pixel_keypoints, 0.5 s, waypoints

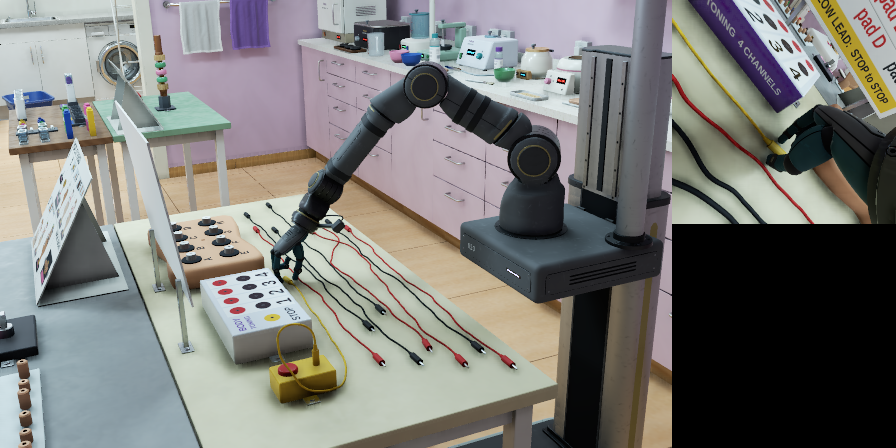R -106 118 1701, 2 93 37, -88 19 -43, 10, tips 13 23 104, 13 56 105, 6 35 60. Base. Camera 1456, -4 -94 -34

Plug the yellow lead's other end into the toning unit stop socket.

R457501479460564495445570492t500500500i500499500m499501502 B500500500
